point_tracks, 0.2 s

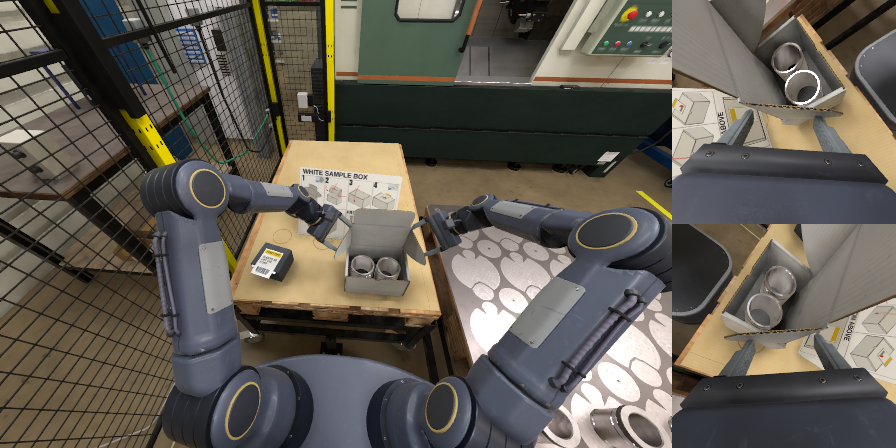R 275 60 756, -61 43 66, -38 -90 23, 85. L 22 44 771, 63 52 58, -52 83 -18, 86. Base. Head 5 48. Camera 952, 0 -67 -75
0: (450.3, 225.7, 0.676)
1: (423.7, 255.2, 0.744)
2: (409.3, 226.8, 0.768)
10: (317.7, 217.3, 0.702)
11: (333.2, 249.1, 0.762)
12: (349.2, 222.9, 0.780)
base: (0.000, 0.000, 0.000)
head: (0.086, 0.839)

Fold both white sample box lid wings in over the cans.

0: (443.3, 225.1, 0.666)
1: (416.9, 255.2, 0.732)
2: (402.5, 226.5, 0.757)
10: (325.3, 217.6, 0.688)
11: (340.5, 250.0, 0.748)
12: (356.6, 223.4, 0.767)
